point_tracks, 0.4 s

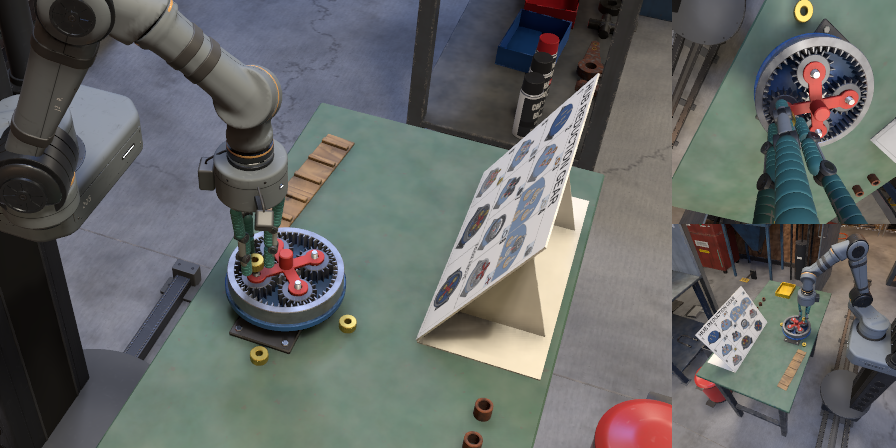R -121 51 1421, -3 72 69, 54 -57 62, 26. Base. Camera 1135, 3 -72 -70
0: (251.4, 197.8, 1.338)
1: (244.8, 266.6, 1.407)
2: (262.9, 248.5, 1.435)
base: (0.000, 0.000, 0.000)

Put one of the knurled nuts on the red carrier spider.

0: (252.7, 199.7, 1.339)
1: (247.2, 267.1, 1.410)
2: (263.0, 251.4, 1.435)
